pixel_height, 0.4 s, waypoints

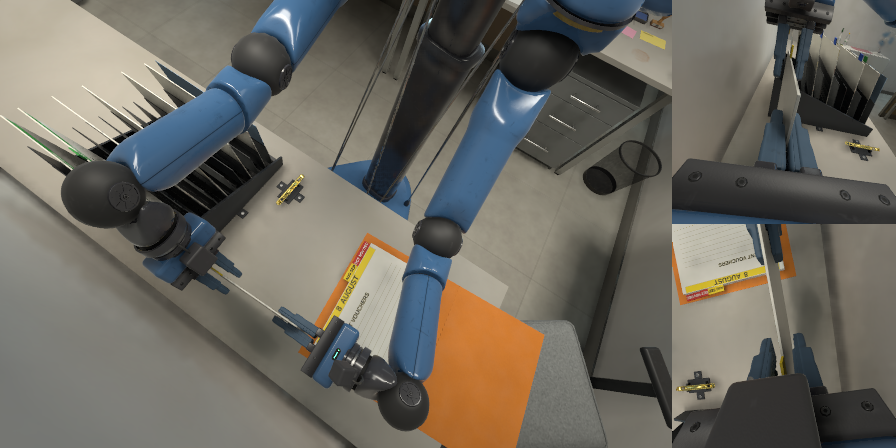R -129 521 105, 42 88 -23, -53 3 -85, 22. L -30 537 42, -83 18 53, 54 -3 84, 6. Base. Camera 760, 10 92 37, 99 -11 0

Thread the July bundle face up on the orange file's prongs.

R227278235500500500500 L283317224500500500494 B500500500
